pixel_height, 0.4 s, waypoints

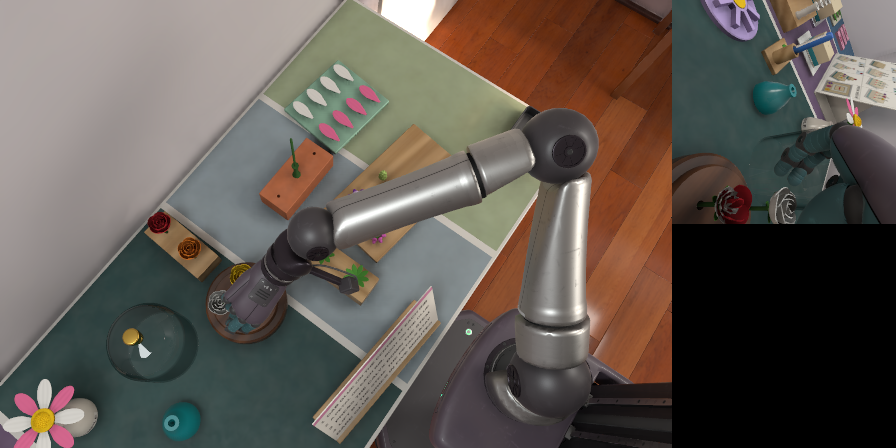R -145 926 156, -37 91 20, -47 0 -88, 52, tips 15 13 124, 23 80 125, 6 80 126, -10 40 66, -21 39 59. Base. Camera 1076, 1 95 31, 100 -1 0

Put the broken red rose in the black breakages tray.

R252305096500500500501t500500500m500501500r500500500l500500499 B500500500
